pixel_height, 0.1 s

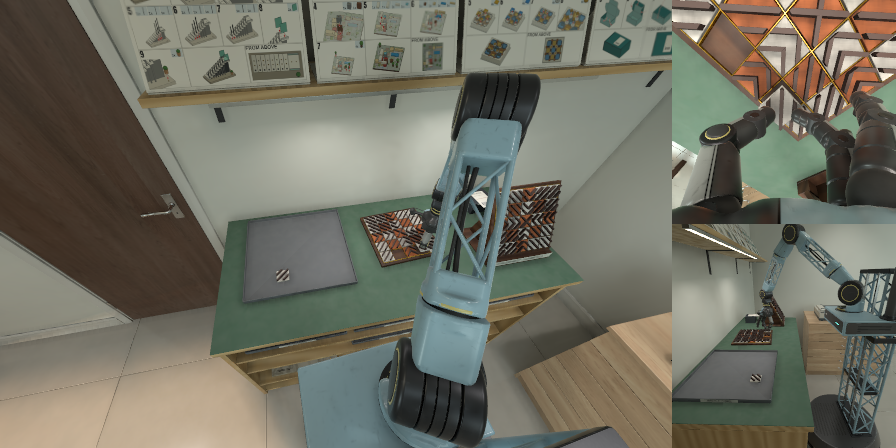R 394 843 687, 0 100 0, 51 0 86, 21, tips 0 -24 176, 30 94 177, 0 20 178, -30 95 176. Base. Head -14 47. Camera 920, 0 73 68, 100 0 0

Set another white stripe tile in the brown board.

R424240072500500499485t500508498i500500500m500487496r500500500
